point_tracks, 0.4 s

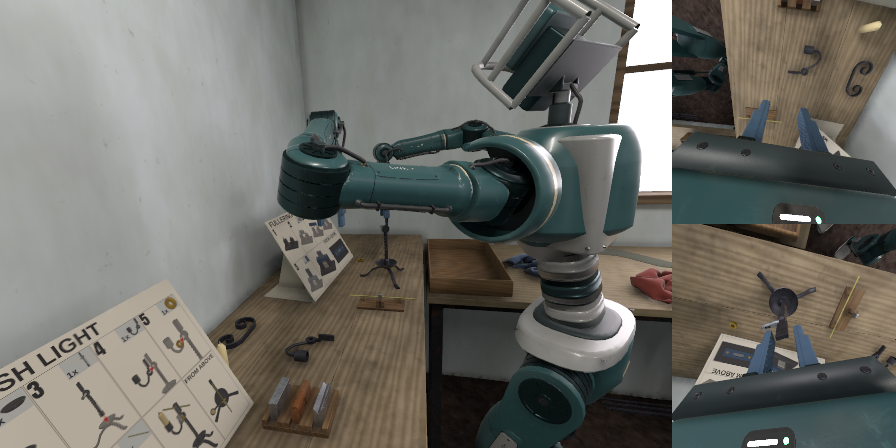R 171 -37 1112, 7 97 25, 18 24 -96, 28. L -11 -7 730, 7 97 25, -94 -3 35, 40. Base. Camera 498, -7 -97 -25
0: (382.8, 178.0, 1.082)
1: (381.7, 211.0, 1.135)
2: (386.1, 213.8, 1.089)
10: (326.1, 167.0, 0.701)
11: (318.1, 219.6, 0.741)
12: (342.3, 220.2, 0.720)
base: (0.000, 0.000, 0.000)

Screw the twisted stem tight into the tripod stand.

0: (382.8, 177.9, 1.083)
1: (381.3, 211.0, 1.135)
2: (386.5, 213.6, 1.090)
10: (326.1, 167.0, 0.701)
11: (318.0, 219.6, 0.741)
12: (342.2, 220.2, 0.720)
